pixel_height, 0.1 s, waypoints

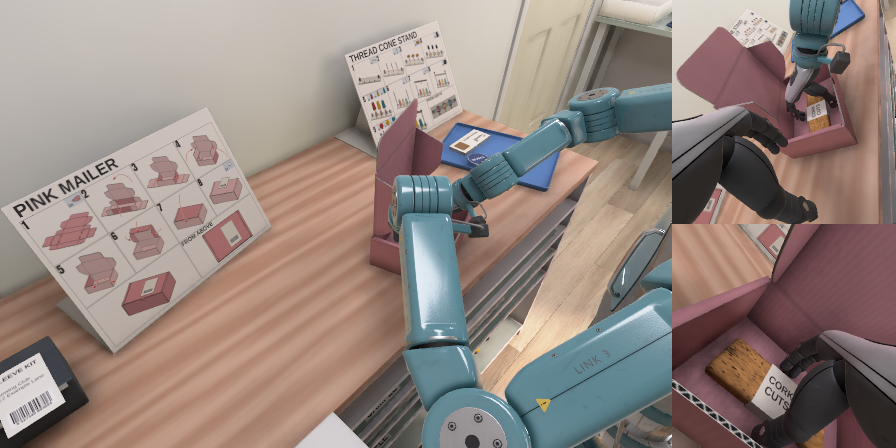R 195 676 728, -1 100 0, -88 0 47, 73, tips 15 3 124, 21 91 125, 4 90 125. L 121 545 553, 0 100 0, 1 0 -100, 73, tips 15 -3 124, 21 -90 125, 4 -90 125. Base. Camera 698, 0 65 76, 100 0 0

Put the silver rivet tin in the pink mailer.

R427222070500499499502t500499500i500501500m500501500 L405251153500500500499t500500500i500500500m500500500 B500500500
